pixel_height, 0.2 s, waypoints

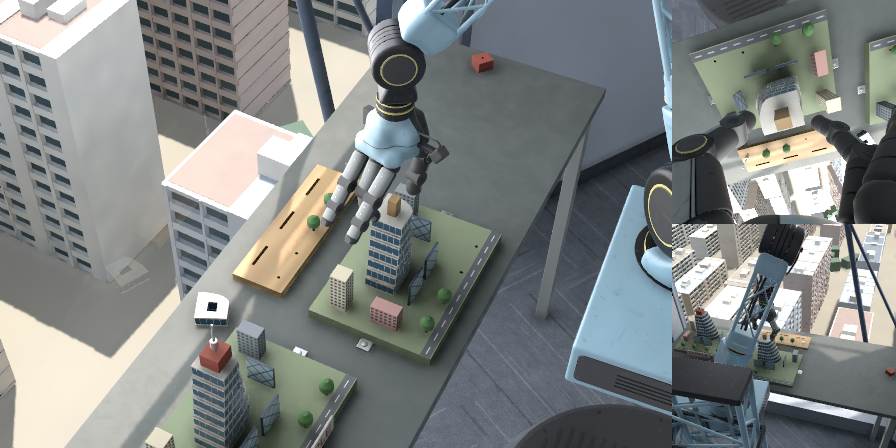R 92 1257 1267, 2 100 -7, -72 -4 -69, 70, tips 0 -48 176, 30 125 157, 0 45 178, -30 120 161. Base. Camera 1466, 0 72 69, 100 0 0

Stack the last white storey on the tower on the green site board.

R392196209499465498501t500500500i500500501m500500500r500505496 B500500500
